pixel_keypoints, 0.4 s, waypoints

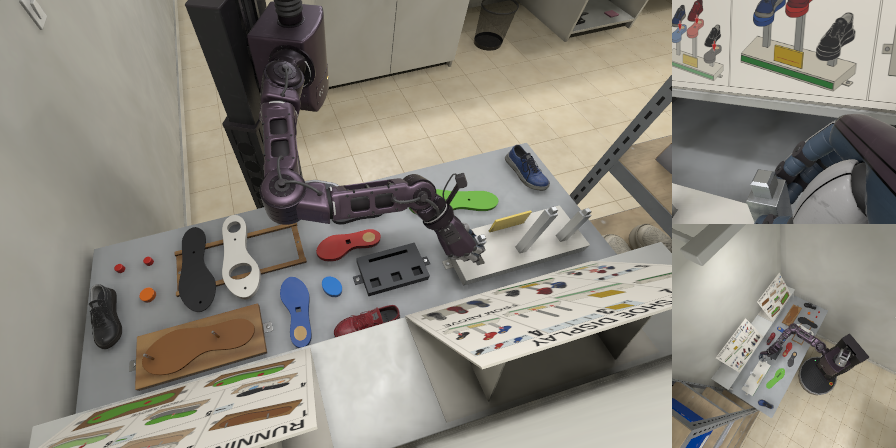R 312 43 787, 67 16 73, 26 87 -43, 16, tips 13 24 105, 18 52 106, 4 54 106, -10 46 102, -23 48 92. Base. Camera 1640, -4 -54 -84

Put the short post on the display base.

R631525541650529532654541540t501511497i499493498m500497499r500501500l500500500 B500500500
